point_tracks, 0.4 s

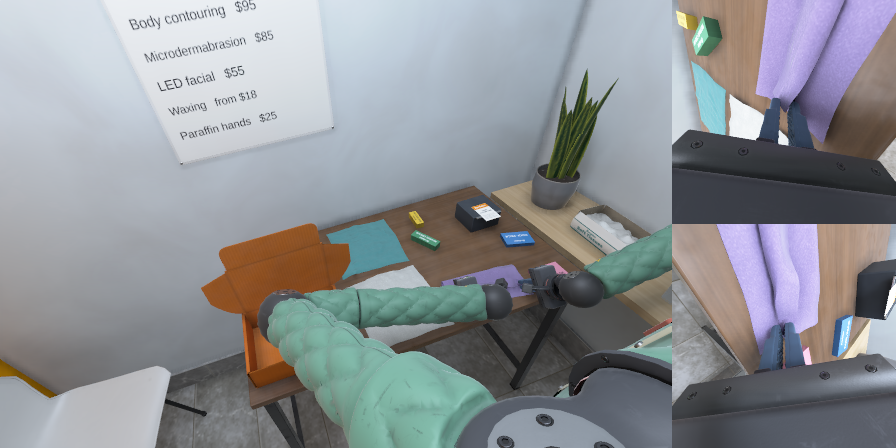R 581 186 982, -8 13 99, -25 -96 10, 5. L 366 219 983, -8 14 99, 25 96 -11, 12. Base. Camera 856, -12 -76 -64
0: (552.5, 285.9, 0.863)
1: (524.6, 287.3, 0.980)
2: (522.0, 279.2, 0.983)
10: (473.2, 297.3, 0.865)
11: (454.9, 298.7, 0.981)
12: (451.9, 288.6, 0.985)
base: (0.000, 0.000, 0.000)

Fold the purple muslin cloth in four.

0: (552.7, 281.5, 0.859)
1: (527.2, 289.9, 0.971)
2: (522.4, 277.9, 0.980)
10: (472.9, 294.0, 0.860)
11: (456.6, 300.7, 0.972)
12: (452.4, 288.6, 0.980)
